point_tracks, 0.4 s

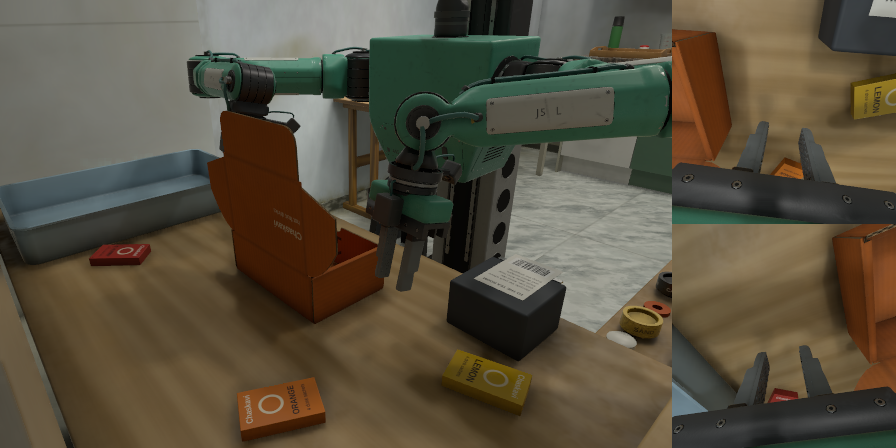R -194 -67 921, -17 94 30, 50 35 -79, 34. L 79 70 628, -15 95 29, 56 32 -76, 34. Base. Camera 423, -2 -91 -41
0: (245.2, 130.3, 0.885)
1: (234.0, 186.0, 0.943)
2: (242.9, 193.9, 0.900)
10: (410.1, 189.3, 0.593)
11: (406.2, 282.3, 0.607)
12: (380.2, 266.2, 0.648)
base: (0.000, 0.000, 0.000)

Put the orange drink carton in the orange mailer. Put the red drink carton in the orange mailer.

0: (203.3, 139.0, 0.897)
1: (198.2, 188.4, 0.985)
2: (200.6, 205.8, 0.894)
10: (409.9, 236.0, 0.525)
11: (403.8, 339.0, 0.541)
12: (379.8, 315.6, 0.585)
